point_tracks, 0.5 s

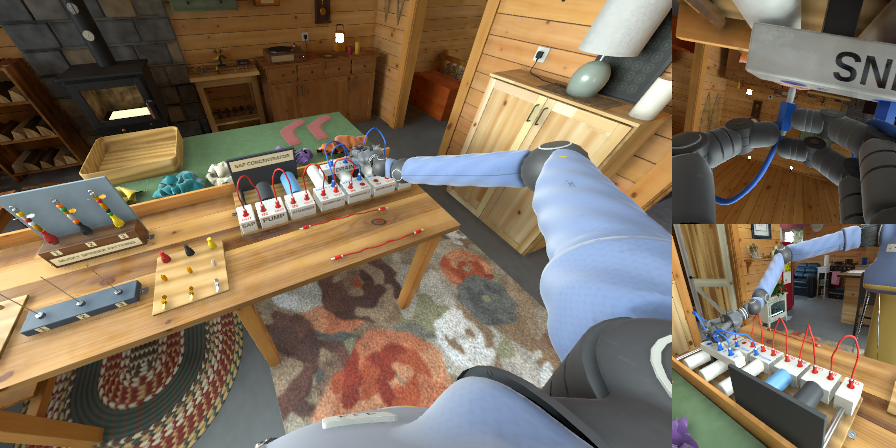R 121 -355 1185, -23 -51 83, -95 29 -8, 2, tips 0 -15 158, 15 15 161, -15 4 159. Base. Head -16 46. Camera 759, 0 -70 -71
0: (368.9, 155.4, 1.085)
1: (362.5, 147.7, 1.186)
2: (358.2, 148.9, 1.184)
3: (0.000, -0.015, 0.158)
4: (0.015, 0.015, 0.161)
5: (-0.015, 0.004, 0.159)
base: (0.000, 0.000, 0.000)
head: (-0.279, 0.801)

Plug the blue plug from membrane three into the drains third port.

0: (368.5, 157.5, 1.093)
1: (362.0, 149.6, 1.193)
2: (358.1, 150.7, 1.192)
3: (0.000, 0.005, 0.144)
4: (0.015, -0.006, 0.149)
5: (-0.015, -0.012, 0.149)
